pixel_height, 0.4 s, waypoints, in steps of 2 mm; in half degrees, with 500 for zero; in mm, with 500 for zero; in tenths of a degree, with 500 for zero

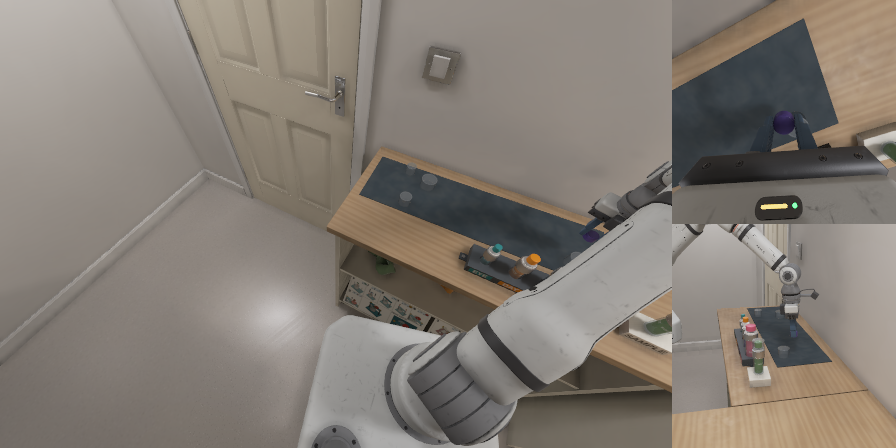R 690 613 383, 6 100 6, 68 0 -74, 29. Base. Camera 1569, 0 83 56, 100 0 0

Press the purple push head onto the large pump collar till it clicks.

R594253514500518501489 B500500500
